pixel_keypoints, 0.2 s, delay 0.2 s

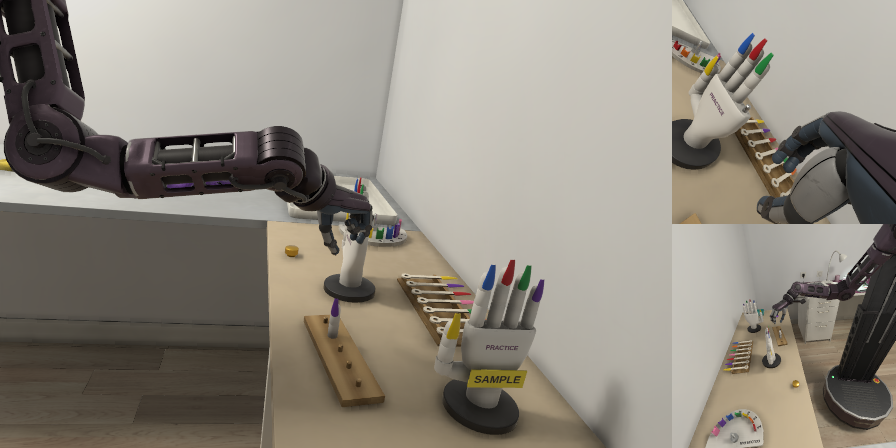R 15 27 747, 12 85 51, 76 -41 51, 31, tips 13 17 105, 20 61 106, 5 61 105, -8 34 55, -18 33 49. Base. Camera 424, 12 -94 -33

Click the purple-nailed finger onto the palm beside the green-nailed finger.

R490480457488595466513564474t500500500i500500500m500501500r500500500l501500501 B500500500
